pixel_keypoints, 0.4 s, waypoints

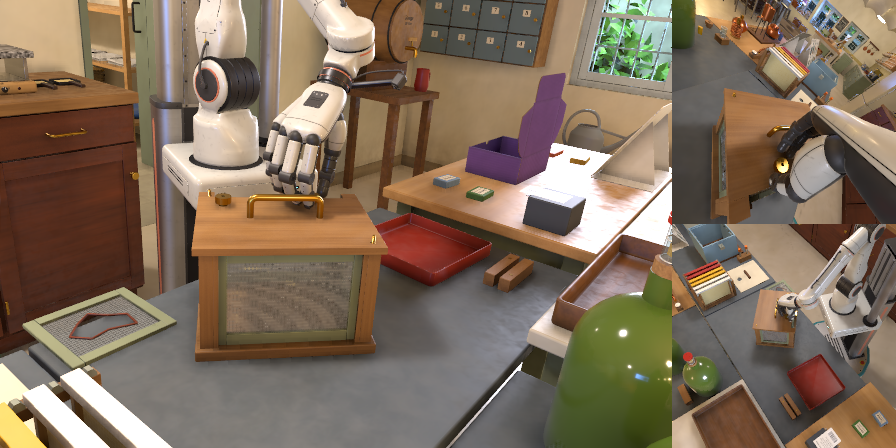R -40 -58 1019, -8 92 39, -49 31 -82, 40, tips 21 36 177, 30 97 178, 6 97 178, -18 98 173, -39 100 155. Base. Camera 1282, 8 -92 -38

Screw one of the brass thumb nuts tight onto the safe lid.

R482356500483447492472456508t500513500i500490500m500488500r500488500l500489500 B500500500
